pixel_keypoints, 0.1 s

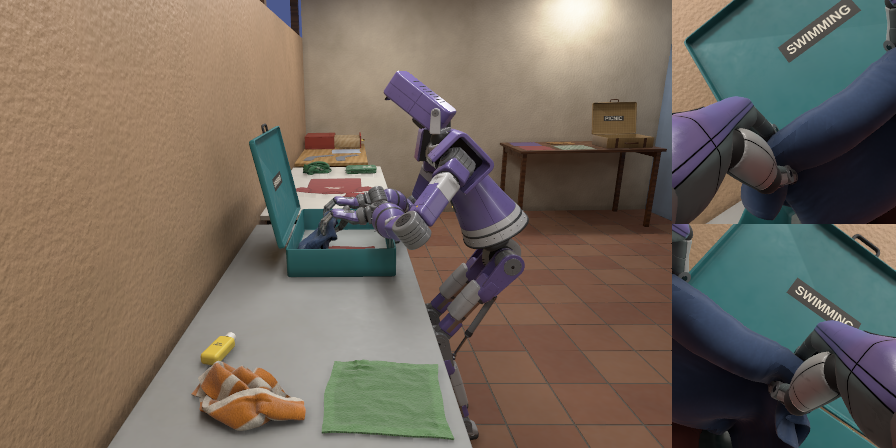R -27 -19 1999, -62 77 16, -78 -58 -24, 1, tips 24 46 121, 16 65 126, 4 59 125, -13 55 122. L -36 30 1829, -62 73 28, 78 62 10, 5, tips 15 -37 125, 22 -57 126, 3 -56 125, -13 -51 122. Base. Camera 683, -2 -96 -28

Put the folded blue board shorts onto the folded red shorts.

R513462502496497501494495502t496521488i503475490m501493496r500501500 L513480502495517501492513502t505464482i498524489m502510495r501506497 B500500500
